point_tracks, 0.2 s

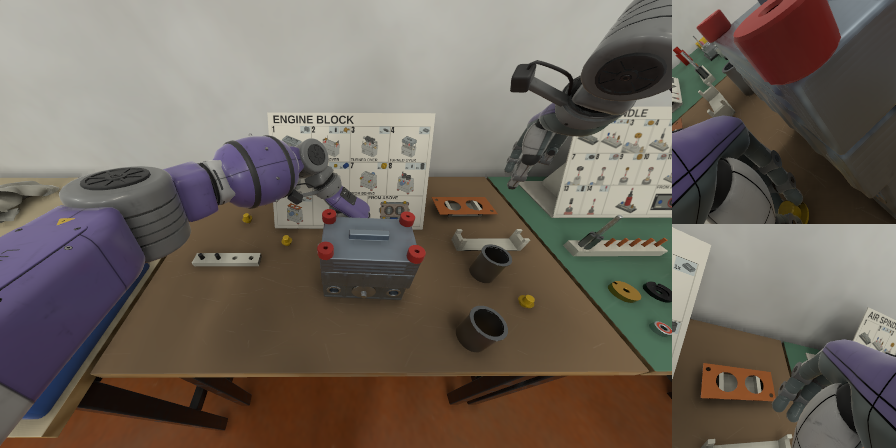R 323 -90 403, 0 71 71, 54 -60 60, 38, tips 15 20 124, 24 73 125, 6 73 125, -10 40 66. L 37 35 569, 0 71 70, -97 -18 18, 6, tips 15 -34 124, 24 -55 125, 6 -56 125, -10 -40 60. Base. Head 0 45. Camera 1264, 0 -71 -71
0: (561.9, 99.8, 0.318)
1: (513.5, 180.7, 0.386)
2: (515.4, 165.7, 0.420)
3: (0.015, 0.020, 0.124)
4: (0.024, 0.073, 0.125)
5: (0.006, 0.073, 0.125)
6: (-0.010, 0.040, 0.066)
10: (352.0, 199.8, 0.484)
11: (344.4, 235.8, 0.571)
12: (354.6, 237.8, 0.566)
13: (0.015, -0.034, 0.124)
14: (0.024, -0.055, 0.125)
15: (0.006, -0.056, 0.125)
16: (-0.010, -0.040, 0.060)
base: (0.000, 0.000, 0.000)
head: (0.000, 0.785)

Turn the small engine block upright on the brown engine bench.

0: (562.0, 99.8, 0.318)
1: (513.5, 180.8, 0.386)
2: (515.4, 165.7, 0.420)
3: (0.015, 0.019, 0.124)
5: (0.007, 0.073, 0.125)
6: (-0.010, 0.040, 0.065)
10: (352.3, 196.5, 0.478)
11: (345.7, 233.6, 0.564)
12: (353.5, 235.2, 0.560)
13: (0.017, -0.055, 0.116)
14: (0.021, -0.042, 0.120)
15: (0.005, -0.044, 0.119)
16: (-0.010, -0.041, 0.057)
head: (0.000, 0.783)
